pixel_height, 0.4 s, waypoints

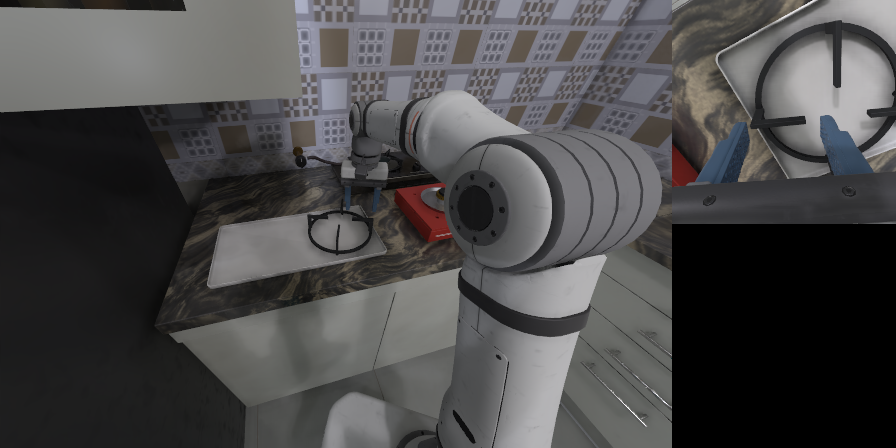R 70 354 509, 0 100 1, -99 0 12, 62. Camera 479, 0 64 77, 100 0 0

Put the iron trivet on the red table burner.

R340214108499497500500
